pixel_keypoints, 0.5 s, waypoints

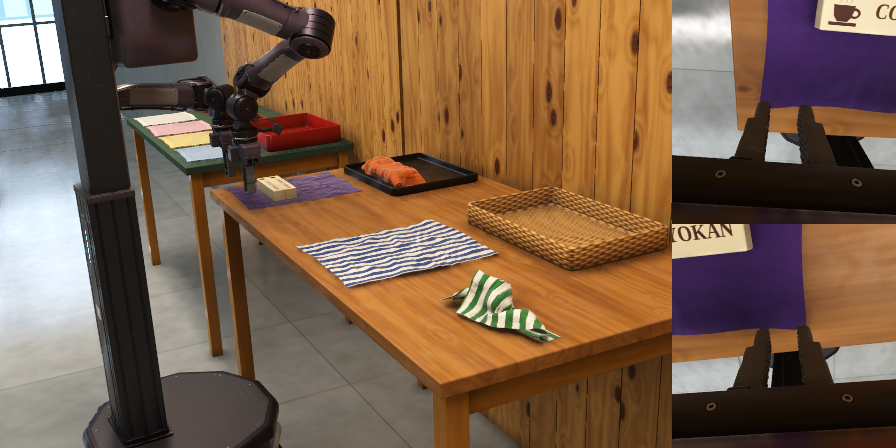R -224 -96 2095, 6 95 31, 37 26 -89, 23. L -299 -149 2276, 7 95 31, 37 26 -89, 23. Base. Camera 588, -6 -95 -30

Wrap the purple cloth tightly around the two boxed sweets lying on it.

R406399503 L386379504392442504389438504 B500500500
